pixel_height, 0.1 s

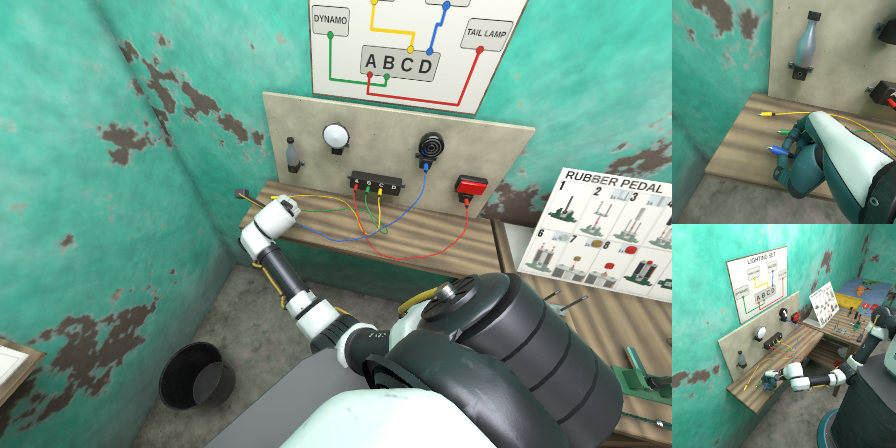R -178 597 528, -41 88 23, 39 -6 92, 1, tips 18 35 106, 19 56 108, 7 45 63, -10 41 57, -21 40 52. Base. Head -41 48. Camera 639, 2 76 64, 100 -3 0

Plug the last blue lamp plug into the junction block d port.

R284210079501520508499t500506497i501493496m500500500r500501499l500500500 B500500500
